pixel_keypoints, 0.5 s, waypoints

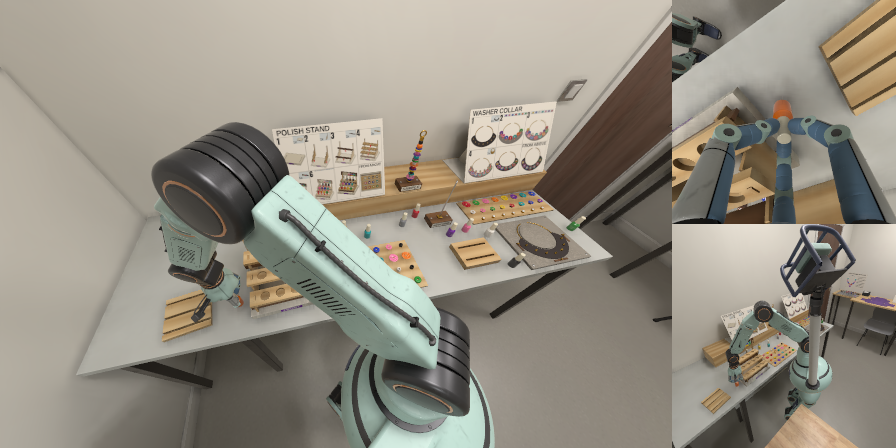R -325 226 706, -3 56 83, -69 -61 39, 12, tips 0 -14 145, 12 7 145, -12 7 144. Base. Head -43 49. Camera 1557, 0 -66 -75

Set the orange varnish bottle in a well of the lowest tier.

R385571357403600381399592376t500506496i492496495m507496496 B500500500 E501500
